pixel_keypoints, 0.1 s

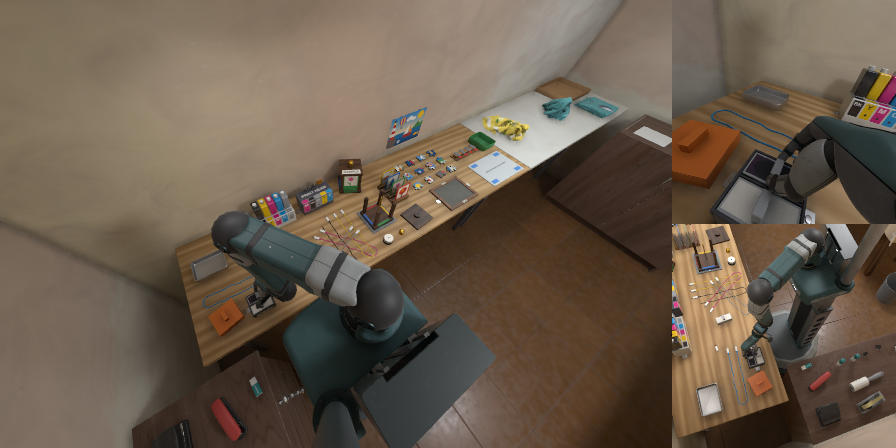R -334 301 958, -42 70 58, -52 -71 47, 11, tips 16 29 124, 16 65 125, 6 44 73. Base. Camera 1016, 0 -55 -83

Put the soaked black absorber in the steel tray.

R428580499422606502420601496t501515495i501487497m500500497 B500500500
